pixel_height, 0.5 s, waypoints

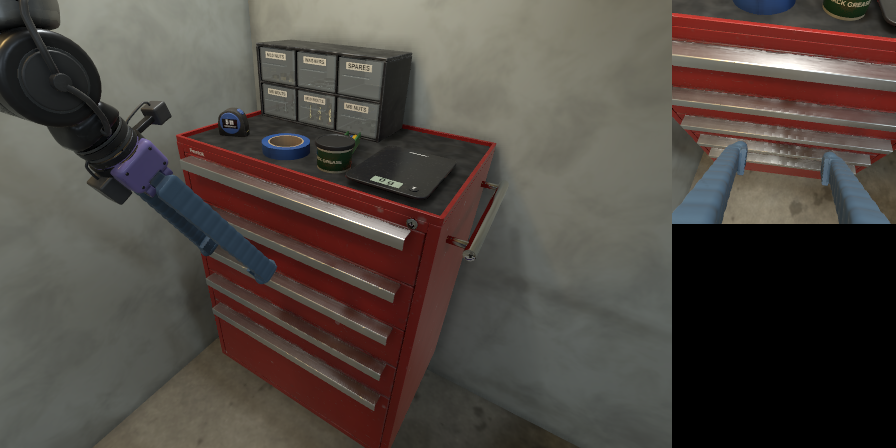R -181 424 534, 26 86 44, 85 1 -52, 122. Camera 571, 2 54 84, 100 -4 0

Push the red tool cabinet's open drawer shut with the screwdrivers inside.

R224256159499501500568
